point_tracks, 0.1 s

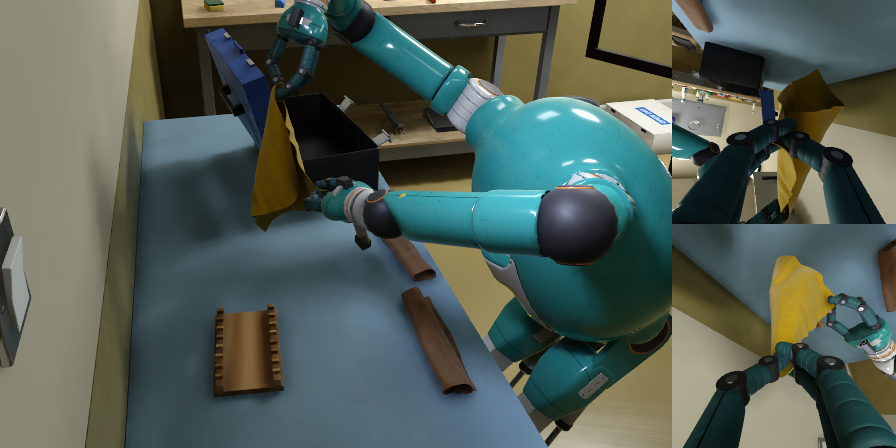R -93 -233 1203, -32 94 6, 90 32 -31, 0, tips 0 -2 144, 12 -1 146, -12 3 148. L -29 -54 1226, -45 -17 88, -85 38 -36, 0, tips 0 3 145, 12 5 144, -12 -6 148. Base. Camera 788, 0 -86 -51
0: (303.3, 22.0, 1.196)
1: (276.1, 87.1, 1.206)
2: (286.2, 90.2, 1.200)
3: (0.000, -0.002, 0.144)
4: (0.012, -0.001, 0.146)
5: (-0.012, 0.003, 0.148)
10: (350.1, 202.0, 1.120)
11: (313.7, 194.2, 1.222)
12: (323.4, 190.1, 1.230)
13: (0.000, 0.003, 0.145)
14: (0.012, 0.005, 0.144)
15: (-0.012, -0.006, 0.148)
base: (0.000, 0.000, 0.000)

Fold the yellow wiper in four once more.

0: (299.3, 21.8, 1.201)
1: (274.6, 87.5, 1.210)
2: (285.1, 90.4, 1.206)
3: (0.000, 0.017, 0.133)
4: (0.012, -0.016, 0.137)
5: (-0.012, -0.016, 0.137)
10: (349.7, 196.6, 1.111)
11: (313.7, 192.9, 1.214)
12: (323.6, 189.3, 1.222)
13: (0.000, -0.017, 0.133)
14: (0.012, 0.016, 0.138)
15: (-0.012, 0.015, 0.137)
